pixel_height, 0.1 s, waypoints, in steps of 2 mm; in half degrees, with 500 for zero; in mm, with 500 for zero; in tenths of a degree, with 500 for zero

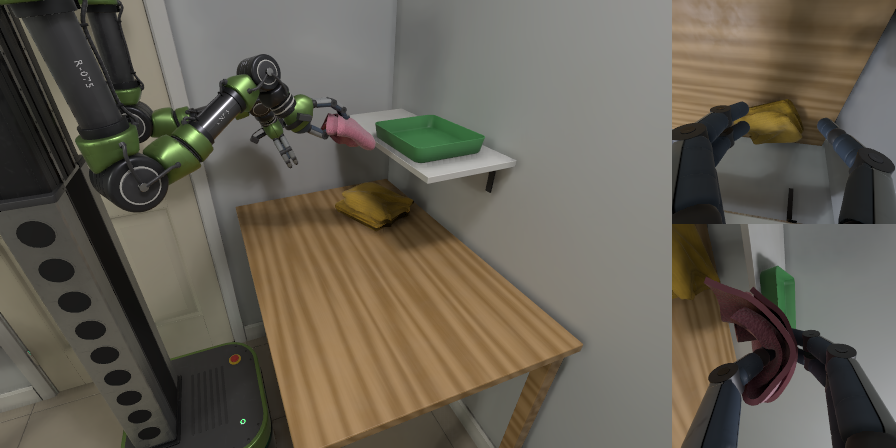R 3 248 911, 86 27 43, 24 -96 12, 5, tips 0 -11 145, 12 11 148, -12 11 147. L -173 440 1153, 38 92 2, -26 9 96, 76, tips 0 47 146, 12 -46 147, -12 -46 146. Base. Camera 1457, -2 52 85, 100 3 0

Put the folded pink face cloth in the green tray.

R352100627500500500495t500520490i500481492m500483492 L289157509499500501500t500500500i500500500m500500500 B500500500
